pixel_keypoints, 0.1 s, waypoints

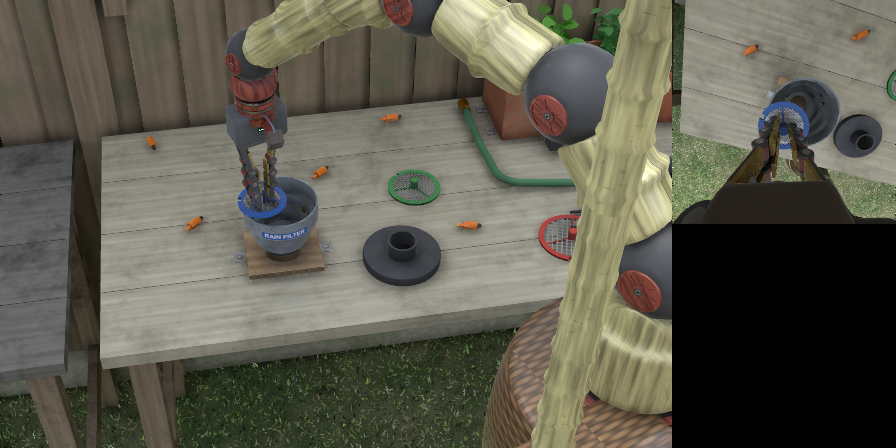R -129 -60 1720, 0 73 68, 89 -32 34, 14. Camera 1316, -1 -73 -68

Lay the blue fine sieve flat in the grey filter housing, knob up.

R439347515437429517448425513
